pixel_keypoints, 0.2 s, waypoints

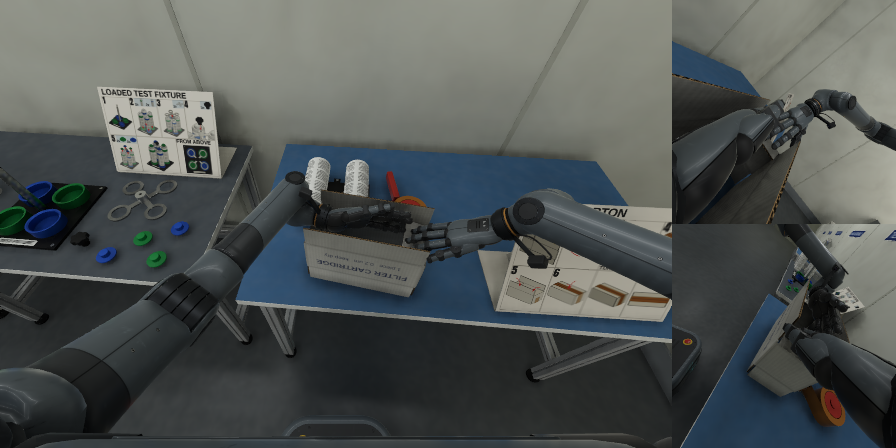R 271 83 669, 1 62 78, -95 -23 19, 28, tips 58 103 74, 33 143 96, 6 153 101, -22 144 97. L 98 40 631, 55 68 -49, -83 41 -38, 27, tips 58 -103 74, 33 -141 99, 6 -153 102, -21 -141 101. Base. Head 0 52. Camera 1518, 0 -62 -78

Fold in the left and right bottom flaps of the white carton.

R634503494626555492608548492t499501500i500500500m500492508r500499500 L514481518535539514553524515i500498496m500500500r500496495 E500501
